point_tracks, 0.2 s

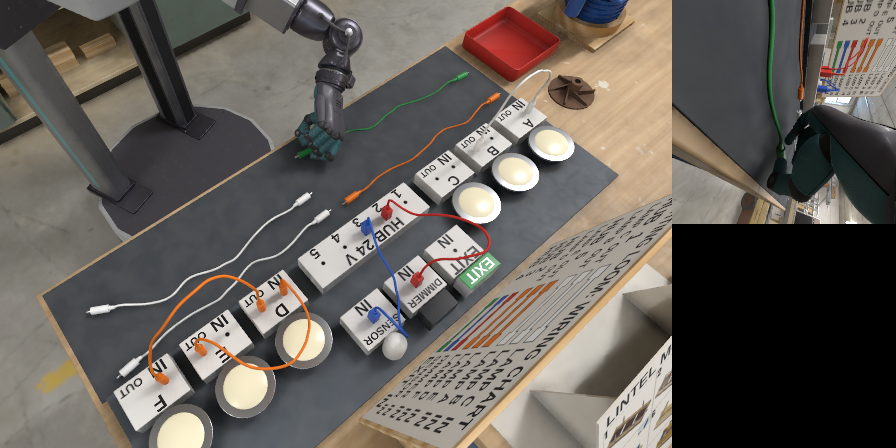R -64 -144 952, -69 64 34, 49 76 -43, 8, tips 18 29 104, 18 67 105, 7 37 87, -8 31 78, -18 32 71. Base. Camera 769, 1 -49 -87
0: (345.0, 108.8, 0.912)
1: (300.2, 146.7, 0.958)
2: (306.7, 156.4, 0.946)
3: (0.018, 0.029, 0.104)
4: (0.018, 0.067, 0.105)
5: (0.007, 0.037, 0.087)
6: (-0.008, 0.031, 0.078)
7: (-0.018, 0.032, 0.071)
base: (0.000, 0.000, 0.000)

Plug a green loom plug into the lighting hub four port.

0: (344.5, 110.6, 0.915)
1: (300.0, 148.4, 0.962)
2: (306.5, 158.2, 0.950)
3: (0.018, 0.028, 0.104)
5: (0.006, 0.037, 0.087)
